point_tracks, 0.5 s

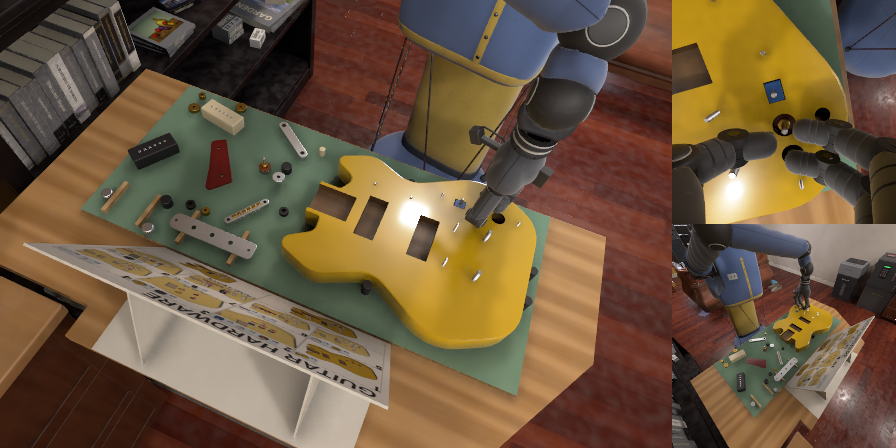R 266 -26 801, -6 50 86, 66 -63 41, 10, tips 0 -18 159, 15 17 161, -15 12 159. Base. Camera 716, 8 -52 -85
0: (512.9, 167.2, 0.697)
1: (481.0, 213.4, 0.794)
2: (489.9, 203.1, 0.807)
3: (0.000, -0.018, 0.159)
4: (0.015, 0.017, 0.161)
5: (-0.015, 0.012, 0.159)
base: (0.000, 0.000, 0.000)

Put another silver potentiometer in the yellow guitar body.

0: (468.2, 145.8, 0.687)
1: (441.1, 197.1, 0.783)
2: (450.7, 184.1, 0.798)
3: (0.000, -0.020, 0.159)
4: (0.015, 0.019, 0.160)
5: (-0.015, 0.018, 0.160)
base: (0.000, 0.000, -0.001)
